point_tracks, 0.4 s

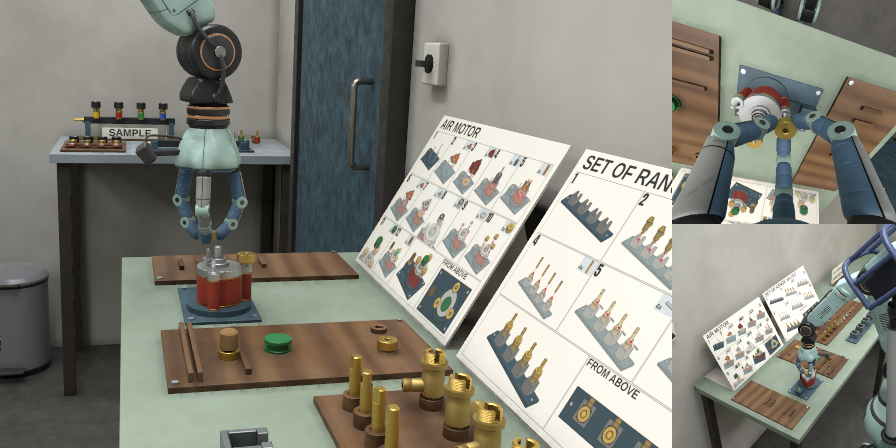R -183 10 1137, -4 98 21, -1 -21 98, 20, tips 0 -16 146, 17 10 147, -16 9 146. Base. Camera 364, 4 -98 -22
0: (207.3, 146.5, 1.112)
1: (204.8, 233.2, 1.118)
2: (209.1, 227.1, 1.157)
3: (0.000, -0.016, 0.146)
4: (0.017, 0.010, 0.147)
5: (-0.016, 0.009, 0.146)
base: (0.000, 0.000, 0.000)

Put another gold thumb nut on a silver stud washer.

0: (207.6, 150.9, 1.114)
1: (205.5, 236.3, 1.127)
2: (208.2, 232.2, 1.152)
3: (0.000, -0.006, 0.141)
4: (0.000, 0.001, 0.138)
5: (0.001, 0.001, 0.138)
